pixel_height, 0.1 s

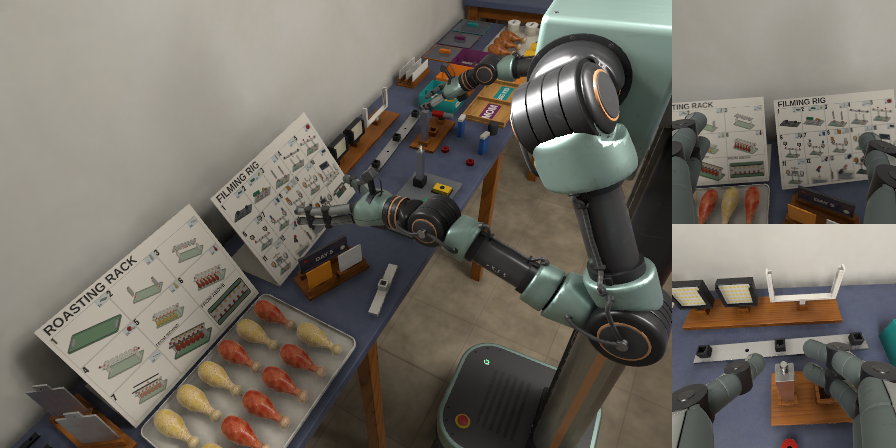R 207 825 1379, -67 62 42, 53 0 85, 32, tips 0 -25 145, 12 24 146, -12 24 147. L -85 617 712, -81 18 56, 59 11 80, 126, tips 0 75 145, 12 -74 147, -12 -74 147. Base. Camera 1000, -8 69 72, 99 11 0

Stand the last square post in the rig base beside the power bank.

R426104166500500499499t500500500i500500500m500500500 L326196383
